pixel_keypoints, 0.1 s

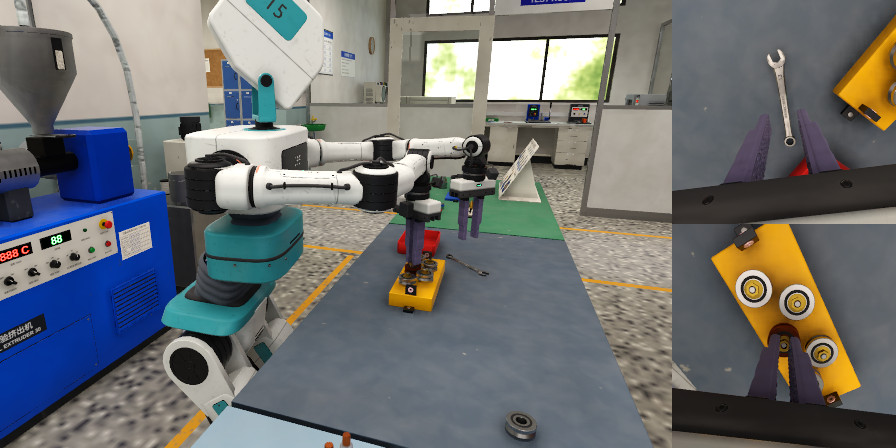R 205 92 1175, 0 96 28, 56 23 -80, 12. L 391 30 1309, 0 96 28, -91 12 -41, 34. Base. Camera 497, 0 -96 -28

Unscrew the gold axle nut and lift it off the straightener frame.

R578485500569548502583554498 L634455500623516500638512500 B500500500
